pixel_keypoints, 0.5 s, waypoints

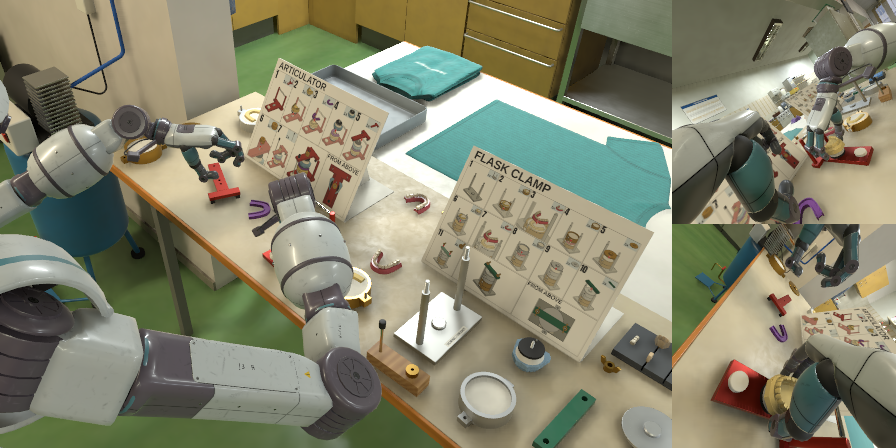R -89 21 1533, 31 61 73, -43 -59 68, 63, tips 21 15 153, 30 98 155, 5 99 154. L -264 -129 1550, 54 65 53, -84 41 35, 30, tips 24 -23 134, 24 -93 136, 8 -54 93. Base. Camera 1051, 0 -77 -64

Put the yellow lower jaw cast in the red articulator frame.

R444464500470529499455495502t500495500i500504500m500504500 L360367501385426500399414501t500501500i500500501m500500500 B500500500
